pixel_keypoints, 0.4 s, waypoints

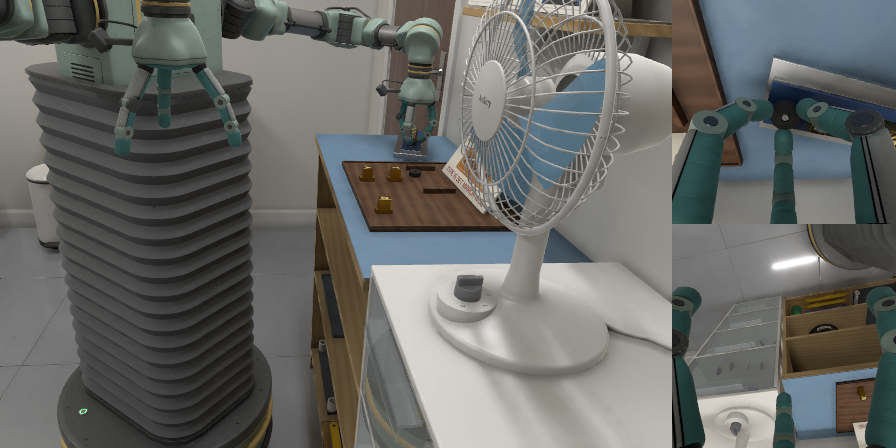R -219 -124 718, -6 91 41, 55 -31 77, 142, tips 0 -82 147, 71 41 147, -71 41 147. L 194 -221 1338, -5 91 41, -57 -37 74, 25, tips 0 21 147, 17 -10 147, -17 -10 147. Base. Camera 391, 5 -91 -41

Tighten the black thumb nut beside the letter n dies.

R333225500 L580298500572368494577371507t500490496i490506495m510506495 B500500500
